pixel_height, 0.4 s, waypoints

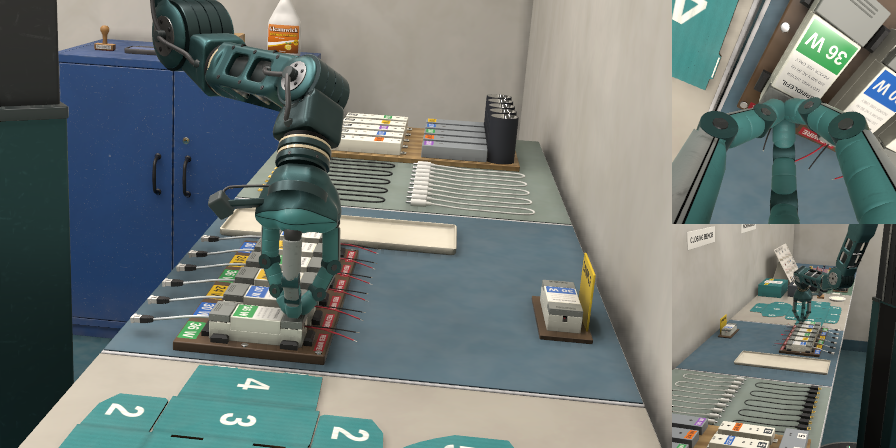R -26 403 1040, 0 100 0, 12 0 99, 0, tips 0 -7 153, 6 4 154, -8 5 153. Base. Camera 462, 1 28 96, 100 -5 0

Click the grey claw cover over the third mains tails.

R293312045500500500501t500508496i490494495m508496496 B500500500
